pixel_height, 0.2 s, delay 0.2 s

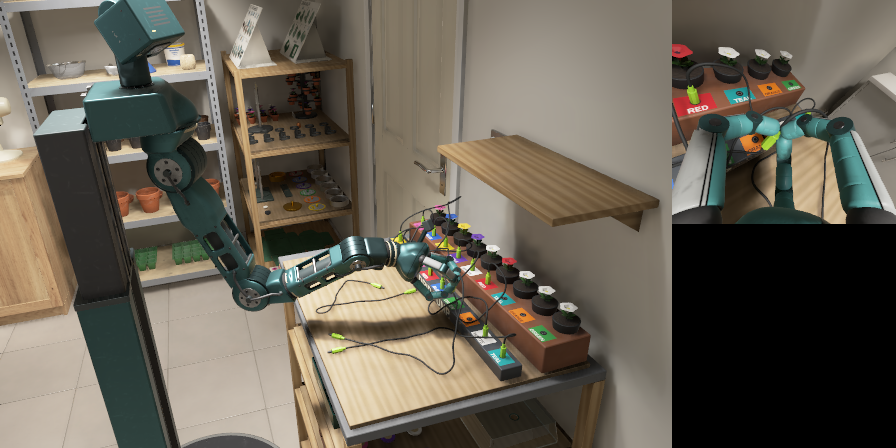R 239 662 1049, 83 34 -43, -50 12 -86, 3, tips 0 -15 137, 4 2 136, -9 5 134. Base. Camera 808, -2 43 90, 100 5 0

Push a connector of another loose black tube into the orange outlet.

R471296114474504489497t500508496i492495493m505497496
